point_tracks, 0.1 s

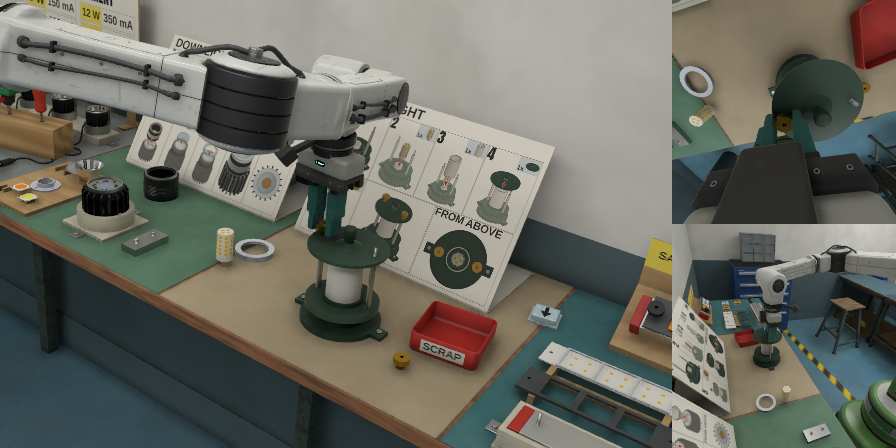R -18 -1 1236, -10 89 44, 77 34 -54, 24. Camera 1552, 10 -89 -44
0: (330.7, 150.6, 1.183)
1: (312.8, 217.6, 1.247)
2: (334.5, 227.5, 1.224)

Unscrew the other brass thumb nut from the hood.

0: (330.7, 150.2, 1.183)
1: (310.1, 216.1, 1.250)
2: (337.4, 228.3, 1.221)
